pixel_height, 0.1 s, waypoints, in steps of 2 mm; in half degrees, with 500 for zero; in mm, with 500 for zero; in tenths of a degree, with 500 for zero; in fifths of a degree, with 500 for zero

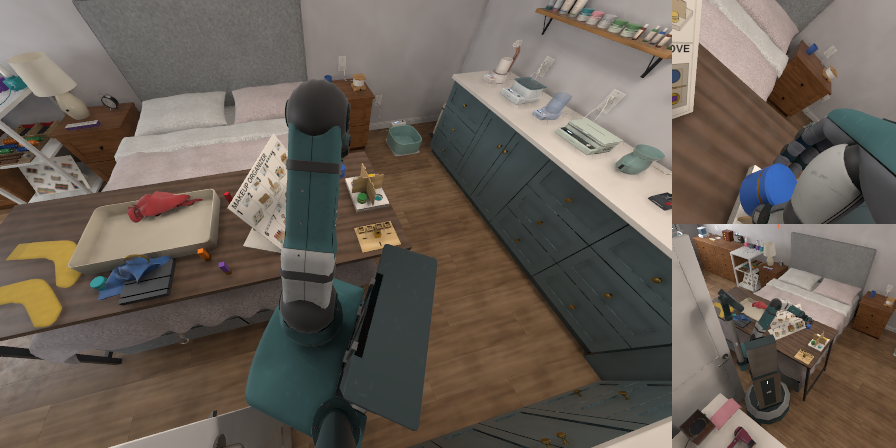R 14 626 723, 12 99 0, -3 1 100, 38, tips 15 19 125, 21 73 126, 4 73 125. Base. Head -70 55. Camera 1648, 0 82 57, 100 0 0

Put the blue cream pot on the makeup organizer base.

R347163505501497500485t501509498i500493499m500497499 B500500500 E505502
